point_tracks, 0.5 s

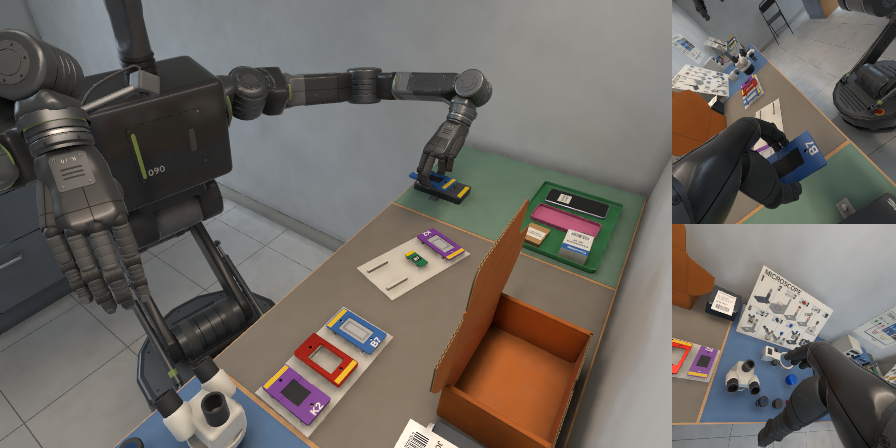R -245 45 495, 2 79 61, 51 52 -68, 96, tips 15 -12 123, 21 106 124, 4 106 125, -13 107 122, -28 104 102. L 239 -116 1039, 1 80 61, 67 -45 58, 51, tips 15 -14 124, 23 -80 125, 6 -80 125, -10 -43 56, -22 -42 51. Base. Camera 1438, -2 -79 -61
0: (87.3, 172.9, 0.421)
1: (118.1, 234.6, 0.535)
2: (135.2, 292.3, 0.455)
3: (0.015, -0.012, 0.123)
4: (0.021, 0.106, 0.124)
5: (0.004, 0.106, 0.125)
6: (-0.013, 0.107, 0.122)
7: (-0.028, 0.104, 0.102)
10: (438.6, 130.6, 0.967)
11: (439.6, 170.3, 1.060)
12: (424.1, 181.5, 1.019)
13: (0.015, -0.014, 0.124)
14: (0.023, -0.080, 0.125)
15: (0.006, -0.080, 0.125)
16: (-0.010, -0.043, 0.056)
17: (-0.022, -0.042, 0.051)
base: (0.000, 0.000, 0.000)

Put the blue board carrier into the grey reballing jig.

0: (87.2, 173.1, 0.421)
1: (118.0, 234.7, 0.534)
2: (135.1, 292.5, 0.455)
10: (450.7, 125.8, 1.068)
11: (448.6, 162.8, 1.160)
12: (439.2, 171.3, 1.125)
13: (0.016, -0.032, 0.121)
14: (0.023, -0.071, 0.125)
15: (0.006, -0.071, 0.123)
16: (-0.010, -0.043, 0.055)
